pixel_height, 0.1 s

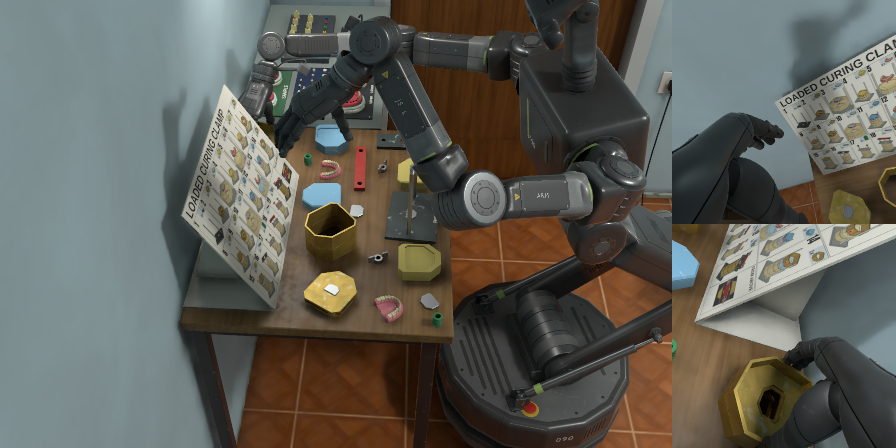R -221 1172 1508, -2 100 -3, -46 -4 -89, 87, tips 15 -8 124, 24 94 125, 6 94 125, -10 40 58, -22 41 53. L -59 834 1063, 0 100 0, 99 0 15, 96, tips 15 12 123, 21 -106 124, 4 -106 125, -13 -107 122, -28 -104 102. Base. Camera 1219, -2 70 71, 100 3 0

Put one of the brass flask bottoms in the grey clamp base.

R261131062499499500485t502541502i498476499m500477497r500501499l500500499 L314138385 B500500500
